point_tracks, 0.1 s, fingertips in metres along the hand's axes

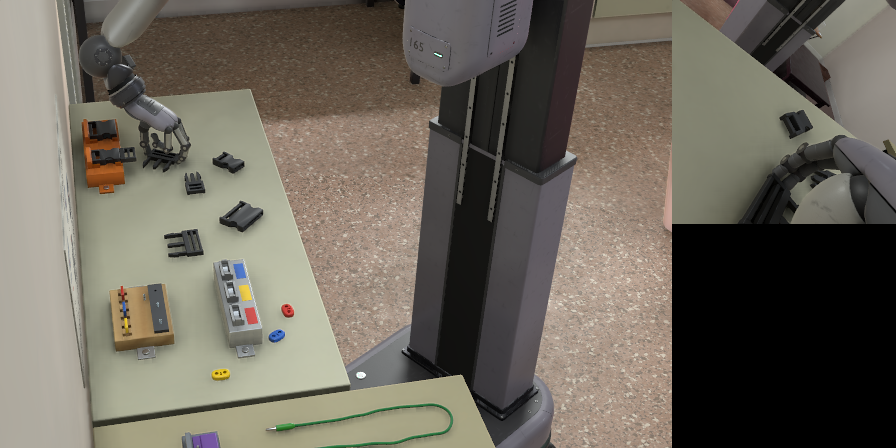R -298 -124 1912, -2 81 59, 95 20 -23, 47, tips 13 7 104, 20 67 105, 5 67 105, -8 34 55. Base. Camera 1058, 3 -80 -59
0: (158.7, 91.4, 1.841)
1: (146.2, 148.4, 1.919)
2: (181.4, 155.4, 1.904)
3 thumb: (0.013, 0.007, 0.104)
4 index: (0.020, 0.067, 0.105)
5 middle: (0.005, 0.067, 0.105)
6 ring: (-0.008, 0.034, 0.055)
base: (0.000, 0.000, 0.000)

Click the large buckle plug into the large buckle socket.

0: (158.6, 92.2, 1.842)
1: (150.6, 150.1, 1.919)
2: (177.2, 155.3, 1.907)
3 thumb: (0.014, 0.027, 0.102)
4 index: (0.019, 0.059, 0.104)
5 middle: (0.005, 0.060, 0.103)
6 ring: (-0.008, 0.034, 0.052)
